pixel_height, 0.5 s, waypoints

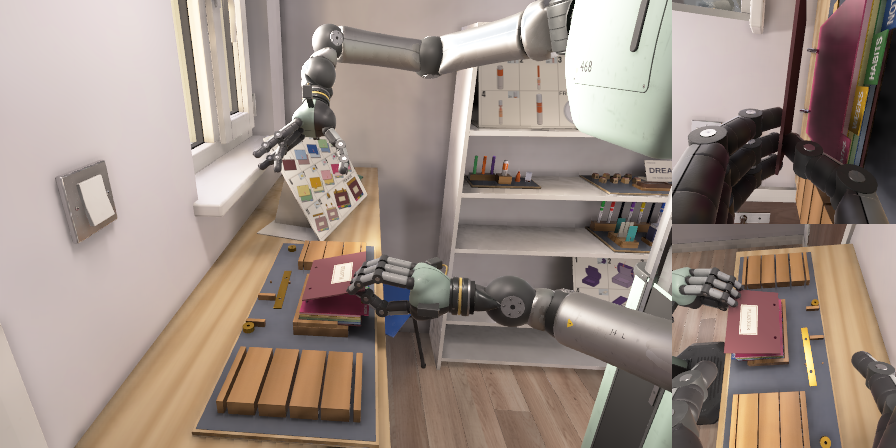R -52 205 798, -6 70 -71, -100 -1 7, 113, tips 0 -67 146, 23 103 129, 0 65 147, -23 103 129. L 40 361 592, -96 6 28, 7 100 2, 0, tips 0 6 144, 23 -8 146, 0 -8 146, -23 -7 146. Base. Camera 455, 0 38 92, 100 0 0

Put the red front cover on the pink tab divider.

R309165250500500500487t500502499i500499500m500494499r500499500 L355287091501500492500t500474484i500515493m500517491r500517492 B500500500
